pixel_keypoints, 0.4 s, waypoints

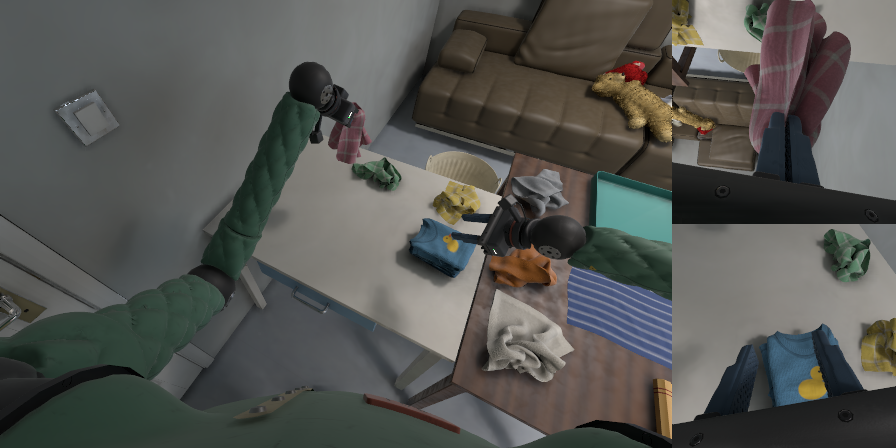R 325 8 759, -55 -9 83, 56 -78 29, 50. L 27 -277 787, 37 0 93, -79 -52 32, 2. Base. Head 6 53. Camera 1601, 0 -59 -81

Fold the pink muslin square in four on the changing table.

R673511500 L493327459511347461515350464 B500500500
